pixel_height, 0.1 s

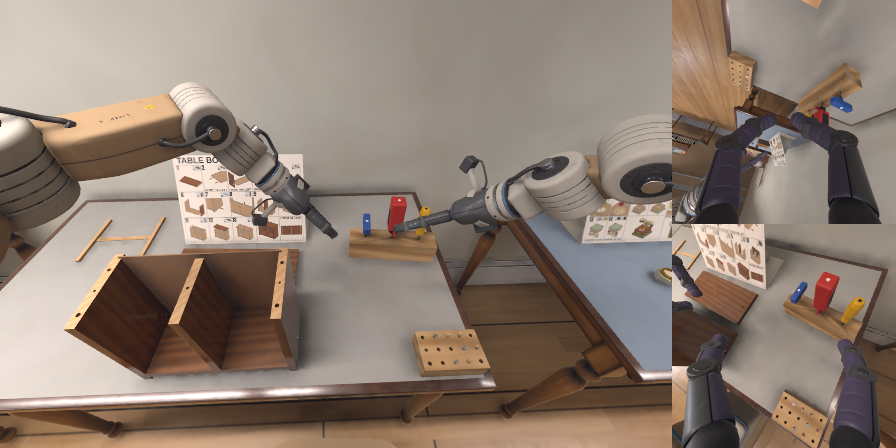R 189 376 396, -44 74 51, 87 19 46, 126, tips 0 -75 146, 0 73 147. L -15 396 393, 59 81 4, -39 25 89, 16, tips 0 16 146, 0 -16 146. Base. Head 0 44. Camera 701, 0 70 72, 100 0 0

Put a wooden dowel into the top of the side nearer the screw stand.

R429226308482520513500t500501500i500500500 L328228305500500500501t500499500i500500500 B500500500
